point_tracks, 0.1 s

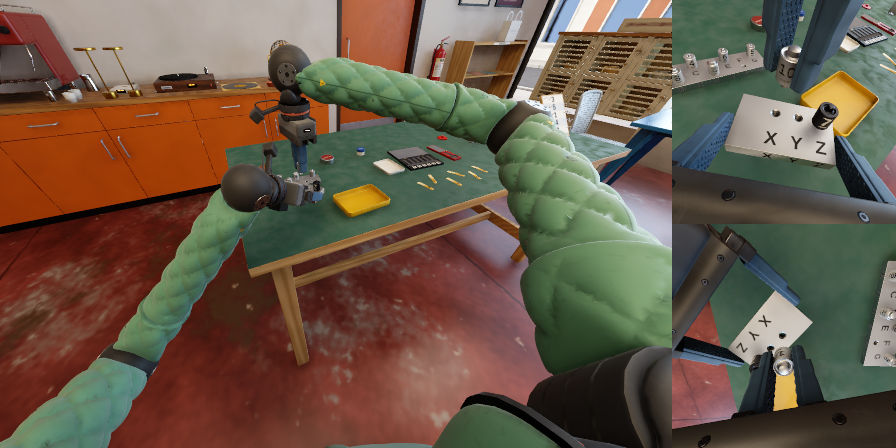R -93 -152 606, 0 76 65, -54 -55 64, 18. L -96 -85 618, 32 -10 94, 93 24 -29, 100. Camera 1297, 0 -76 -65
0: (294.5, 116.3, 0.528)
1: (302.9, 167.7, 0.594)
2: (296.5, 162.2, 0.618)
10: (273.8, 189.2, 0.505)
11: (319.6, 195.7, 0.601)
12: (280.0, 186.7, 0.636)

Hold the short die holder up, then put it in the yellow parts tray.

0: (293.8, 119.6, 0.532)
1: (300.6, 169.0, 0.603)
2: (297.3, 166.0, 0.616)
10: (274.7, 189.1, 0.503)
11: (318.4, 194.6, 0.602)
12: (281.7, 186.5, 0.632)
